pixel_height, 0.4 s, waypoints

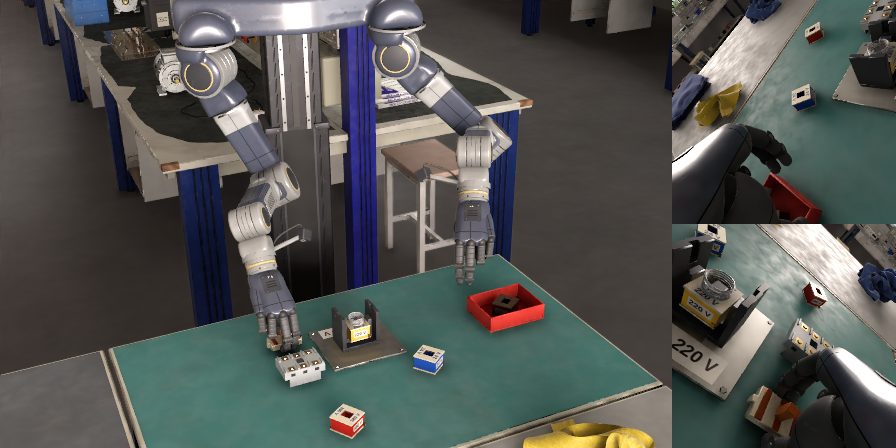R -135 959 1457, 0 100 0, 40 0 -92, 35, tips 15 19 125, 24 69 126, 6 69 125, -10 40 66, -22 39 60. L 227 875 1560, 1 100 0, 13 0 99, 54, tips 15 -12 124, 24 -81 125, 6 -81 125, -10 -40 66, -21 -39 60. Base. Camera 975, -2 44 90, 100 3 0

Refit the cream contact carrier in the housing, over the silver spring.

R283338017500500500482t500504499i500493499m500493500r500500500l501500499 L463269101500500500501t500500500i500500500m500500500r500500500l501500500 B500500500
